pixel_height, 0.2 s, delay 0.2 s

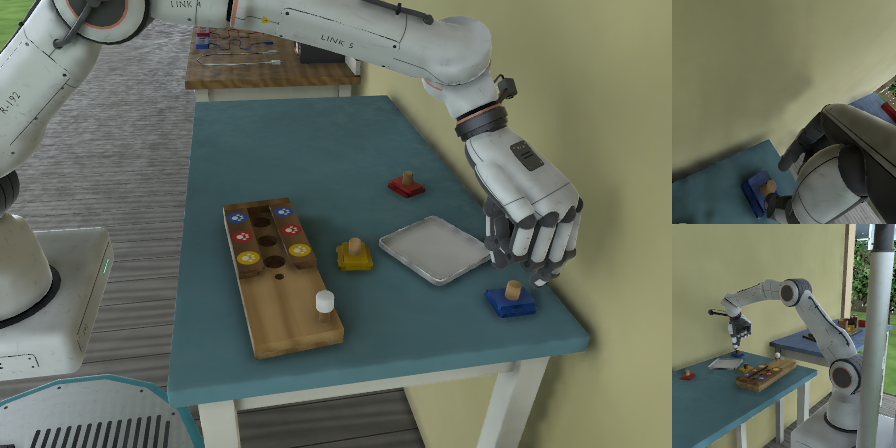R 265 421 566, 2 100 -2, 66 -3 -75, 19, tips 21 38 176, 22 95 178, 9 62 105, -14 57 94, -30 55 84. Base. Camera 489, 2 54 84, 100 -3 0

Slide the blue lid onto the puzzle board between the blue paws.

R515279044500500500485t500511500i500488500m500500499r500500499l501500499 B500500500
